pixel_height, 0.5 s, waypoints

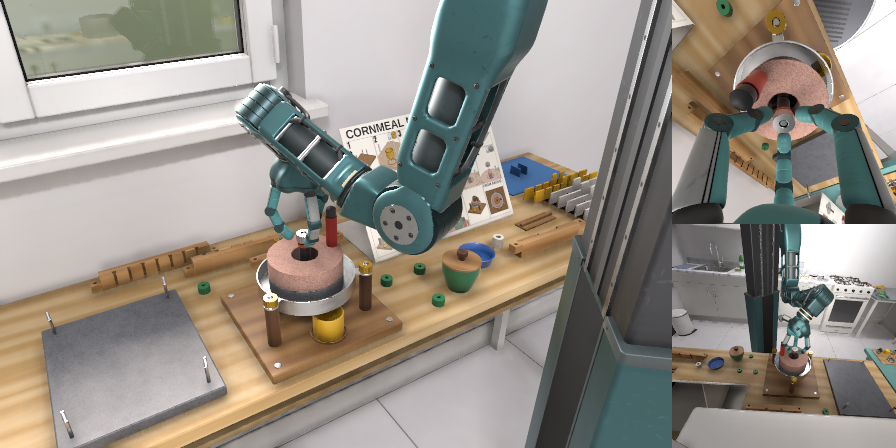R -66 464 787, 0 100 0, -57 0 -82, 33, tips 0 -25 152, 21 12 153, -21 12 152. Base. Camera 633, -1 50 87, 100 2 0

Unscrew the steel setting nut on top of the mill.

R302231168500501500478t500507499i491495498m508496498 B500500500
